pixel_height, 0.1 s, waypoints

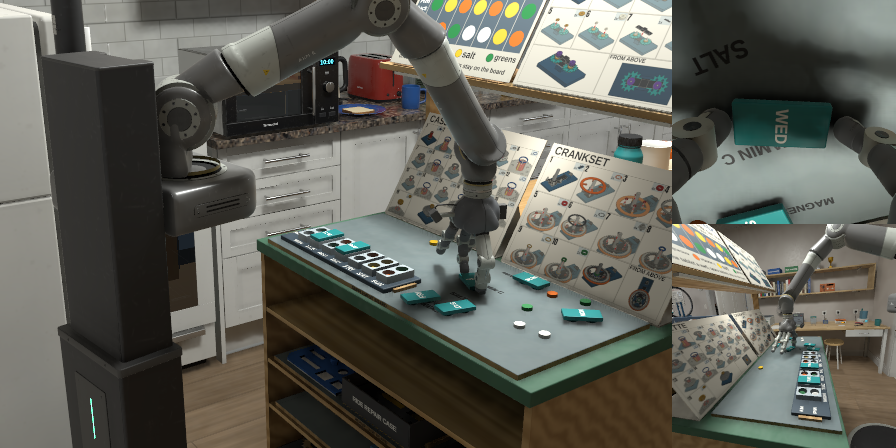R 289 663 1644, 0 100 0, -19 0 98, 77, tips 0 -52 176, 30 125 157, 0 48 178, -30 125 157. Base. Camera 702, 0 32 95, 100 0 0

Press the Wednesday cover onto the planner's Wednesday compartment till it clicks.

R471275035500501500491t500505498i500500500m500494494r500500500 B501500500
